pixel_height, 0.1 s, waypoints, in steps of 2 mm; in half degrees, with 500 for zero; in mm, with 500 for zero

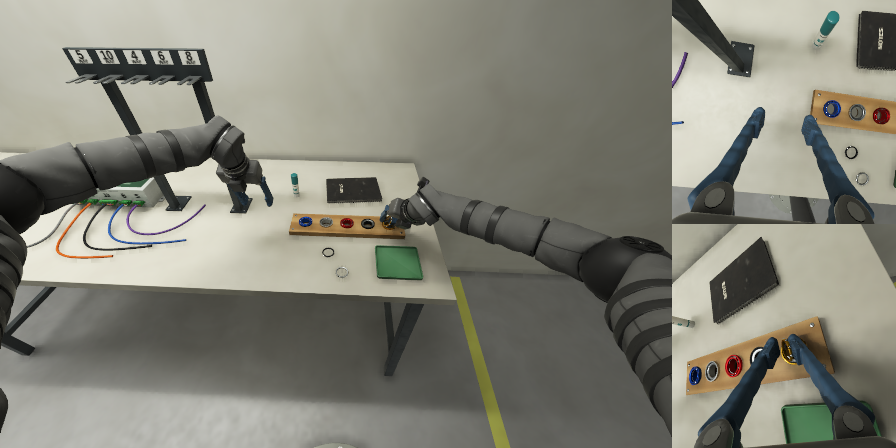R 171 585 643, -20 75 63, 93 34 -11, 15. L -235 487 619, 3 93 38, 100 0 -7, 60. Camera 1431, 0 69 73, 100 0 0

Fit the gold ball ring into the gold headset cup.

R388218423497500476500 L256198472
